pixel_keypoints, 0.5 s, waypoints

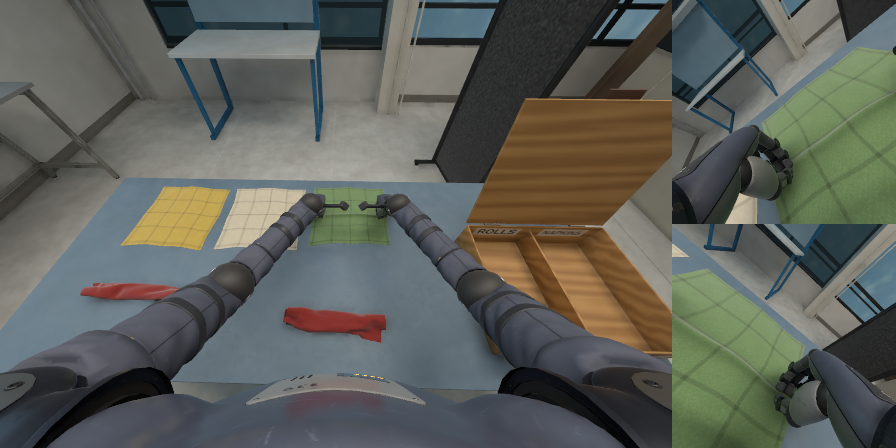R 173 -35 888, 0 55 84, 1 -84 55, 3, tips 16 40 122, 21 57 124, 4 60 124, -12 58 121, -28 60 110. L -59 -36 888, 0 55 84, -1 84 -55, 0, tips 16 -43 122, 21 -55 124, 5 -58 125, -12 -55 122, -28 -57 109. Base. Head 0 54. Camera 715, 0 -58 -81

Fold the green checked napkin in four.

R550447458545481466544477459t500503499i500497499m500498500r500497500l500498500 L481446458484482463484475463t499502503i500503501m499505501r500506500l501505500 B500500500 E500500
